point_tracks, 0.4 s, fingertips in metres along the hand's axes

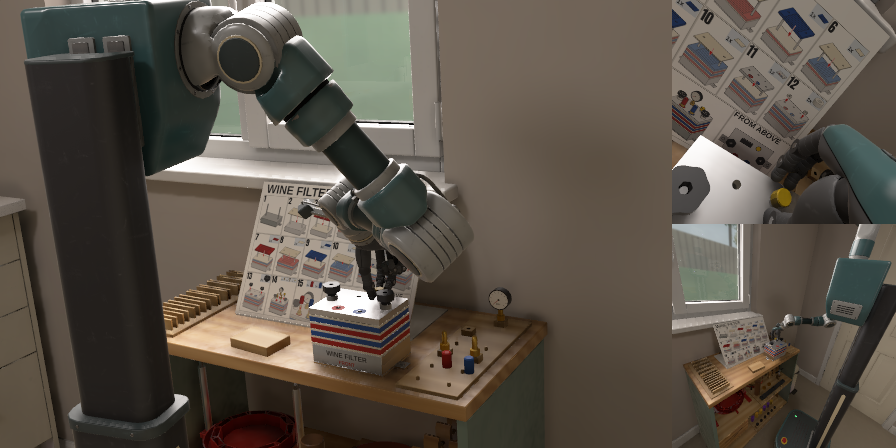R 78 120 1635, 7 96 28, 57 -27 77, 24, tips 15 28 125, 24 66 125, 6 66 125, -10 40 66, -22 39 59. Base. Camera 701, -7 -96 -27
0: (372.8, 226.0, 1.601)
1: (370.4, 291.3, 1.618)
2: (382.9, 283.7, 1.652)
3 thumb: (0.015, 0.028, 0.125)
4 index: (0.024, 0.066, 0.125)
5 middle: (0.006, 0.066, 0.125)
6 ring: (-0.010, 0.040, 0.066)
7 little: (-0.022, 0.039, 0.059)
base: (0.000, 0.000, 0.000)

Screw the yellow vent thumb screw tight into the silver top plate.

0: (374.2, 226.3, 1.599)
1: (373.5, 290.7, 1.619)
2: (382.6, 285.0, 1.645)
3 thumb: (0.015, 0.034, 0.125)
4 index: (0.024, 0.061, 0.125)
5 middle: (0.006, 0.062, 0.125)
6 ring: (-0.010, 0.040, 0.065)
7 little: (-0.021, 0.039, 0.059)
